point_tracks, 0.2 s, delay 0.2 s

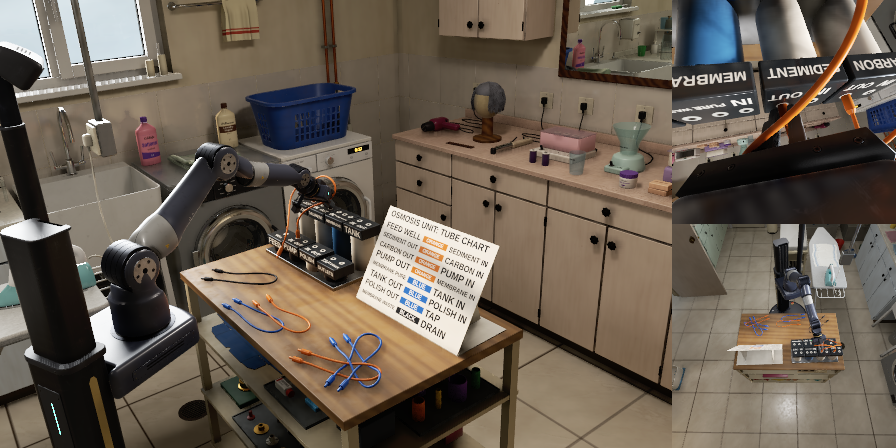R -24 -69 2163, 45 37 81, -83 -15 53, 13. Base. Camera 935, -6 -92 -37
0: (311.4, 188.7, 2.065)
1: (331.9, 203.8, 2.154)
2: (324.2, 202.5, 2.171)
base: (0.000, 0.000, 0.000)

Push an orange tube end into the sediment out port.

0: (311.6, 187.7, 2.064)
1: (330.5, 202.9, 2.156)
2: (325.7, 202.1, 2.167)
